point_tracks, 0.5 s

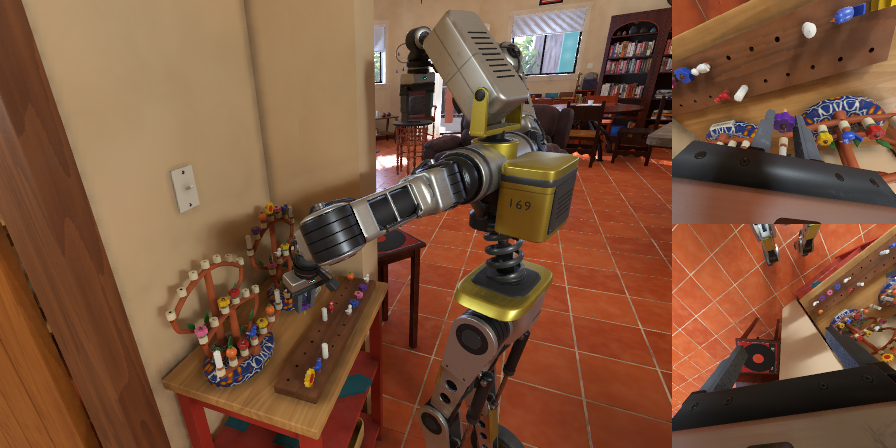R 247 -329 1099, 6 92 38, -72 30 -62, 110. L -86 217 965, -10 82 56, -78 28 -56, 26. Base. Camera 1456, -6 -92 -38
0: (417.2, 72.3, 1.054)
1: (428.0, 112.6, 1.140)
2: (403.1, 117.4, 1.059)
10: (305.5, 270.5, 0.898)
11: (295.7, 307.8, 0.952)
12: (310.0, 300.9, 0.977)
base: (0.000, 0.000, 0.000)

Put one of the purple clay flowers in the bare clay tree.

10: (269.1, 243.7, 0.921)
11: (262.1, 281.3, 0.976)
12: (275.6, 275.7, 0.999)
